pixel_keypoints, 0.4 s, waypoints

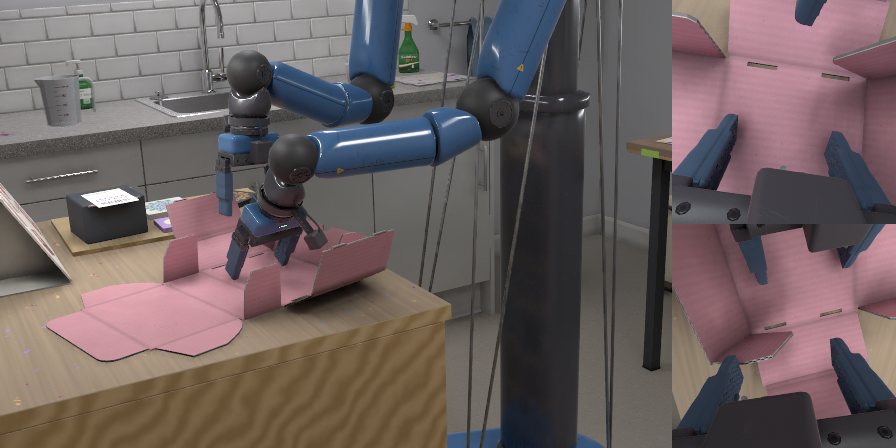R -148 -33 1523, -2 97 22, -78 13 -62, 86. L -128 62 1457, -29 71 64, 78 -21 59, 86. Base. Camera 484, -5 -96 -28

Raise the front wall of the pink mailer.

R389386483417482485368499487 L441483502450549503394574500 B500500500
